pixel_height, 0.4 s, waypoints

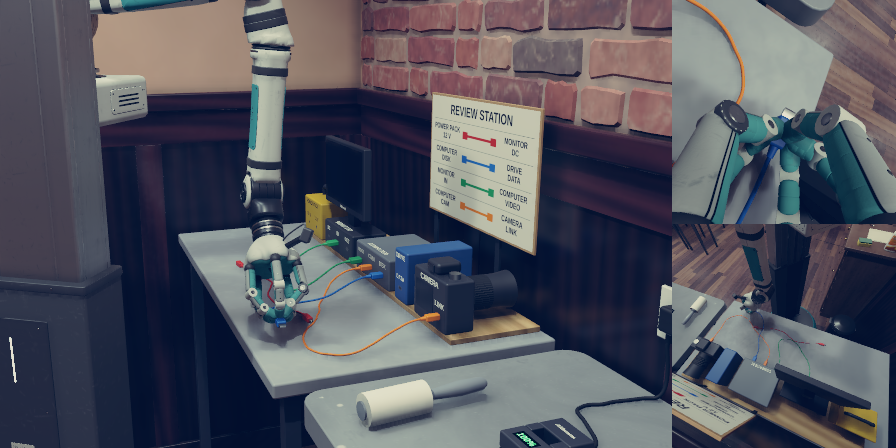R -105 492 1288, 15 76 -63, -98 20 1, 8, tips 0 -11 141, 8 -3 139, 6 8 140, -4 14 143, -13 -11 142. Base. Camera 550, 0 24 97, 100 1 0

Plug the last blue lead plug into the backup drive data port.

R293306064500478499492t500511492i484505488m489485486r509477482l521516483 B500500500
